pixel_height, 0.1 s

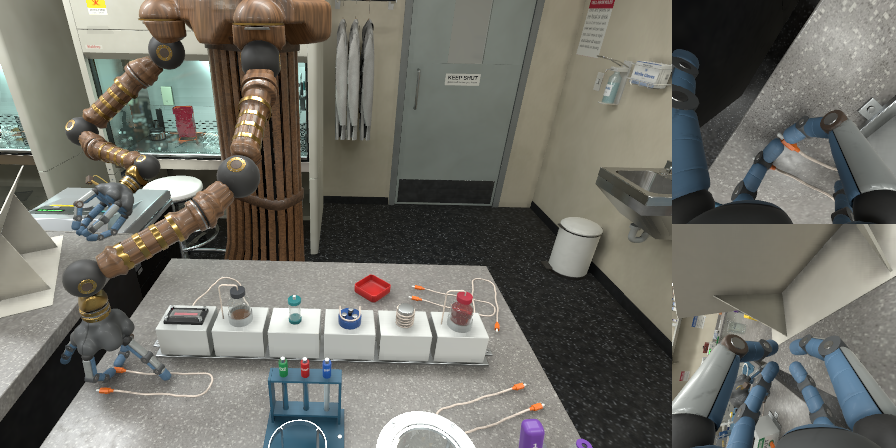R -752 603 1068, -44 45 -78, 48 85 22, 30, tips 0 -25 179, 25 0 179, 0 25 179, -25 0 179. L -539 805 717, 0 100 0, 17 0 99, 6, tips 0 13 162, 138 0 164, 1 -13 162, -137 0 164. Base. Camera 812, 1 47 88, 100 -2 0

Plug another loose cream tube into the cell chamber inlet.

R084230210500500500499t500500500i500500499m500500500r499500500 L121363032500500500494t500491493i492500505m499512491r508500505 B500500500
